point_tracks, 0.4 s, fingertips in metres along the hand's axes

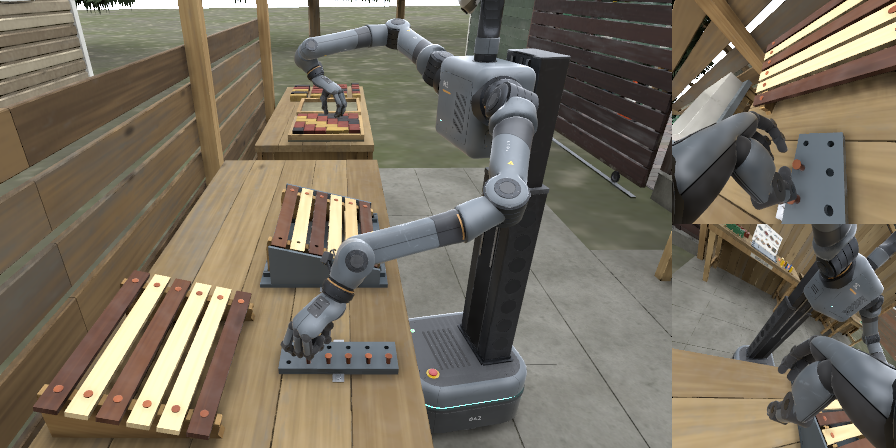R -11 -422 1678, 1 89 46, 87 22 -44, 43, tips 17 17 124, 26 77 125, 6 76 125, -15 77 121. L -54 262 915, 1 88 47, 79 -29 54, 10, tips 17 -28 107, 26 -65 109, 6 -44 75, -13 -40 66. Base. Camera 702, -1 -88 -47
0: (331.6, 77.9, 1.622)
1: (325.0, 110.0, 1.692)
2: (339.4, 111.8, 1.664)
3 thumb: (0.017, 0.017, 0.124)
4 index: (0.026, 0.077, 0.125)
5 middle: (0.006, 0.076, 0.125)
6 ring: (-0.015, 0.077, 0.121)
10: (306.7, 303.9, 0.858)
11: (314.7, 347.2, 0.923)
12: (302.8, 353.7, 0.907)
13 thumb: (0.017, -0.028, 0.107)
14 index: (0.026, -0.065, 0.109)
15 middle: (0.006, -0.044, 0.075)
16 ring: (-0.013, -0.040, 0.066)
base: (0.000, 0.000, 0.000)

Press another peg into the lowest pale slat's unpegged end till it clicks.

6 ring: (-0.015, 0.076, 0.121)
10: (305.5, 311.9, 0.872)
11: (314.0, 353.9, 0.937)
12: (302.2, 360.6, 0.920)
13 thumb: (0.017, -0.027, 0.107)
14 index: (0.026, -0.065, 0.110)
15 middle: (0.006, -0.044, 0.074)
base: (0.000, 0.000, -0.001)
